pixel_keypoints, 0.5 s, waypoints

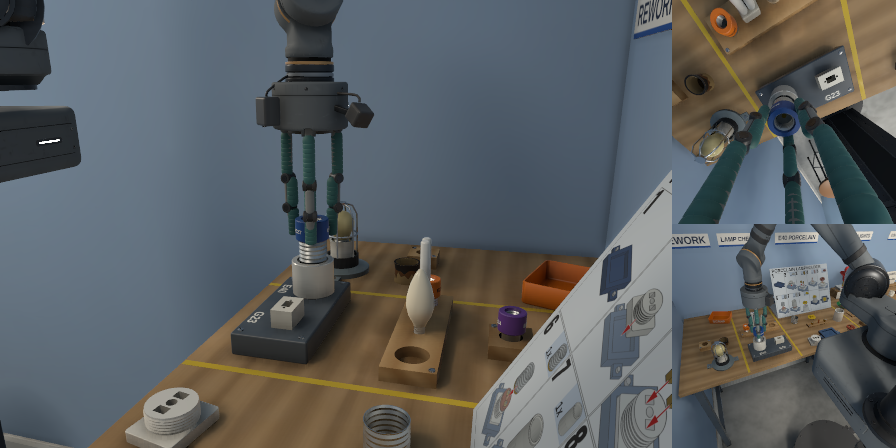R -33 5 742, 0 97 26, -2 26 -97, 46. Camera 326, -2 -96 -26

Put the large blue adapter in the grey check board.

R474388503477506501474524507
